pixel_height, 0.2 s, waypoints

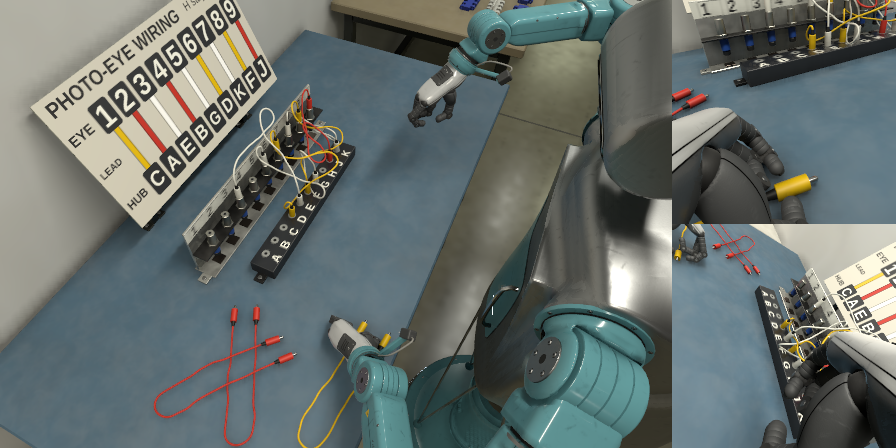R 207 716 813, 0 100 0, -94 0 -34, 14, tips 17 27 106, 18 67 107, 6 43 74. L 44 912 405, 30 82 49, 85 0 -52, 14, tips 17 -27 106, 17 -67 107, 6 -43 74. Base. Camera 909, 0 80 60, 100 0 0

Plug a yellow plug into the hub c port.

Rt500500500i500500500m500500499 L358330000500500500493t500495500i500505500m500500500 B500500500
